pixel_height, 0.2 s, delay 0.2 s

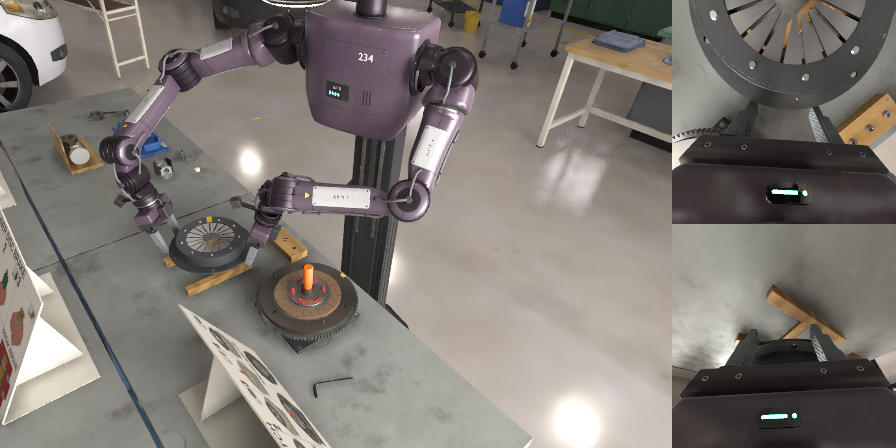R -416 863 1026, 33 94 -5, 15 0 99, 70. L -183 862 991, -33 94 5, 14 0 99, 70. Base. Camera 951, 3 61 79, 100 -5 0

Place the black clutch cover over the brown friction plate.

R192222151499529495499 L258243156502529506499 B500500500
